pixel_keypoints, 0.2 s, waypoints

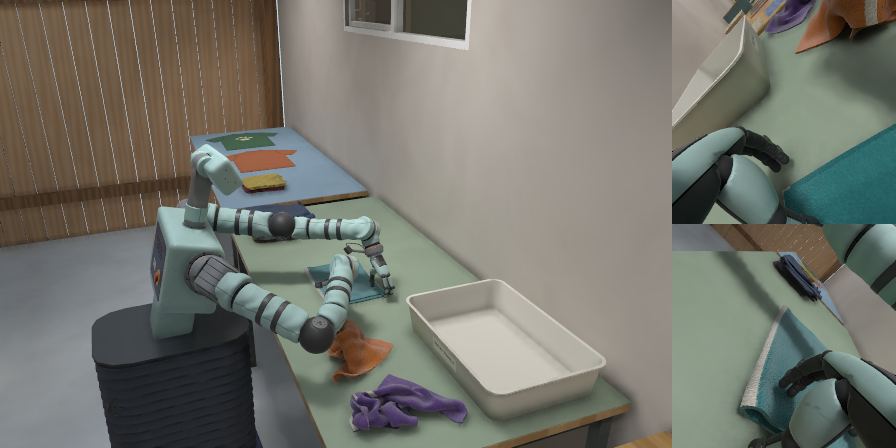R 2 241 1791, 1 89 46, -11 -46 88, 56, tips 13 5 104, 18 74 105, 3 74 106. L 144 216 1842, -3 89 45, -60 -37 71, 58, tips 13 -4 104, 18 -74 105, 4 -75 105. Base. Camera 939, -3 -92 -38

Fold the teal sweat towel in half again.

R499565501502624498498601503t500499500i500501501 L544552501534589503551608499t500500500i500500499m500500500 B500500500
